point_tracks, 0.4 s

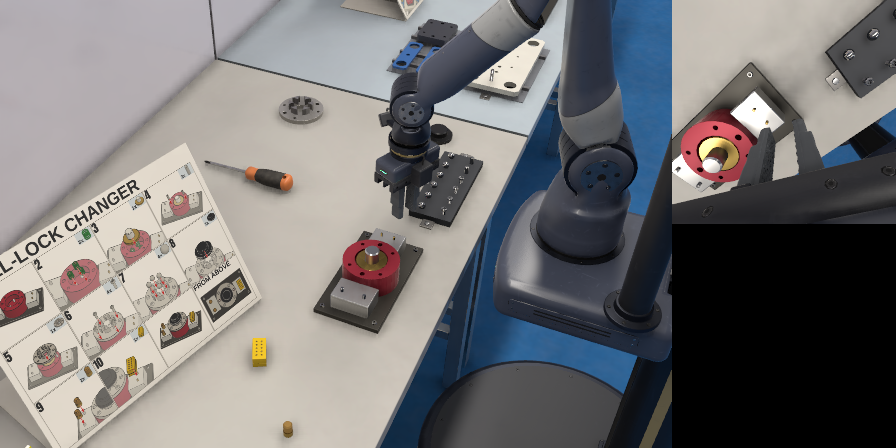R 121 -30 1497, 0 75 66, 75 -43 50, 22. Base. Camera 1069, 0 -75 -66
0: (407.4, 151.3, 1.418)
1: (394.7, 211.1, 1.487)
2: (411.8, 201.0, 1.508)
base: (0.000, 0.000, 0.000)

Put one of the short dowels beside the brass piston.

0: (434.7, 130.0, 1.486)
1: (422.6, 188.6, 1.554)
2: (437.0, 178.1, 1.577)
